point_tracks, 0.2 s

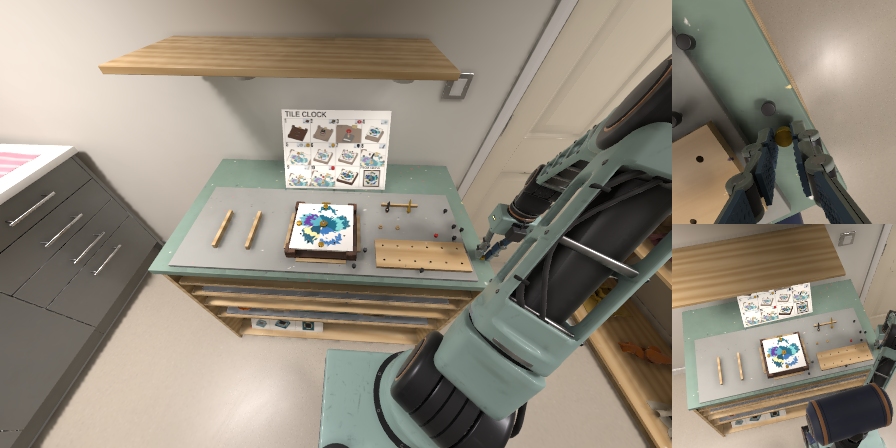R 470 93 706, 0 66 75, 96 22 -19, 16. Base. Camera 1491, 0 -65 -76
0: (505.9, 228.3, 0.615)
1: (477.8, 251.2, 0.709)
2: (490.3, 254.0, 0.702)
base: (0.000, 0.000, 0.000)

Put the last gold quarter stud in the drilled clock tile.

0: (507.7, 224.3, 0.604)
1: (480.2, 248.4, 0.697)
2: (490.2, 250.6, 0.692)
